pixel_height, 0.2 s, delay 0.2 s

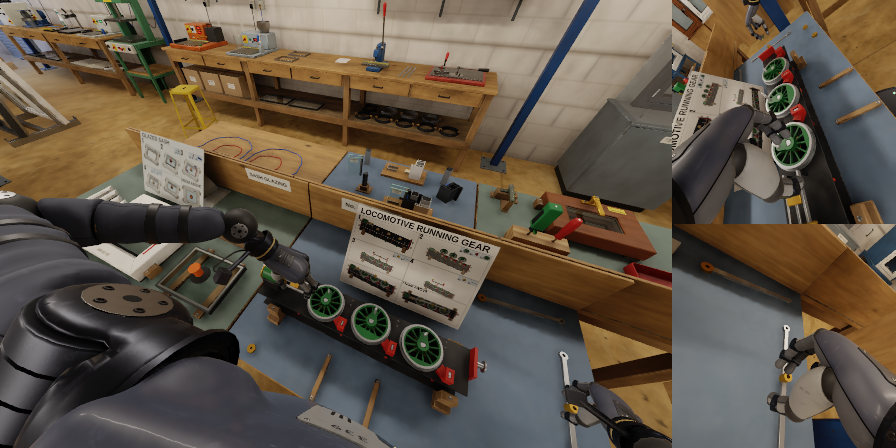R 533 656 35, -1 100 0, 72 0 69, 32, tips 15 23 124, 24 70 126, 7 70 125, -10 40 66, -21 39 60. L -105 543 265, 0 100 0, -96 0 28, 51, tips 15 -14 124, 24 -80 125, 7 -80 125, -10 -40 66, -21 -39 60. Base. Camera 770, 0 74 67, 100 0 0

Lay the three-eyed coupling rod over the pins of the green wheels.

R584404095499588500501t500500500i500500500m500500500r500500499l500500500 L294288227500500500499t500501500i500500500m500499500r500500500l500500500 B500500500
